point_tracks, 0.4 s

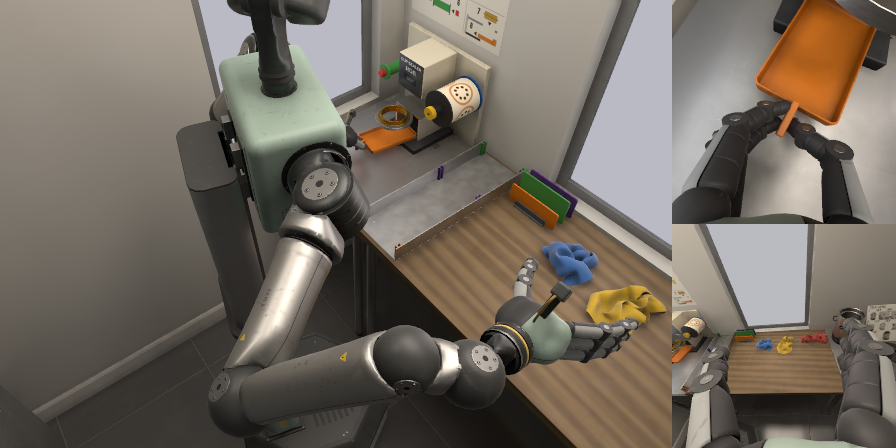R 330 106 746, 76 -28 59, 62 59 -52, 126, tips 0 -75 145, 23 74 147, 0 74 147, -23 74 147. L 80 -285 1949, 47 17 87, 77 41 -49, 2, tips 0 11 144, 23 -2 145, 0 -9 147, -23 -77 145. Base. Camera 1317, -4 -66 -75
0: (524.0, 333.4, 0.676)
1: (529.4, 266.2, 0.784)
2: (618.3, 336.0, 0.708)
3: (0.000, -0.075, 0.145)
4: (0.023, 0.074, 0.147)
5: (0.000, 0.074, 0.147)
6: (-0.023, 0.074, 0.147)
10: (341.9, 134.3, 1.845)
11: (359.4, 145.7, 1.944)
12: (354.6, 143.6, 1.955)
13: (0.000, 0.011, 0.144)
14: (0.023, -0.002, 0.145)
15: (0.000, -0.009, 0.147)
16: (-0.023, -0.077, 0.145)
base: (0.000, 0.000, 0.000)

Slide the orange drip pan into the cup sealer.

0: (524.4, 333.7, 0.676)
1: (529.8, 266.4, 0.785)
2: (618.7, 336.3, 0.708)
10: (355.2, 136.6, 1.838)
11: (370.3, 146.5, 1.941)
12: (365.6, 145.0, 1.950)
13: (0.000, -0.014, 0.130)
14: (0.023, 0.013, 0.136)
15: (0.000, 0.019, 0.131)
16: (-0.023, -0.077, 0.146)
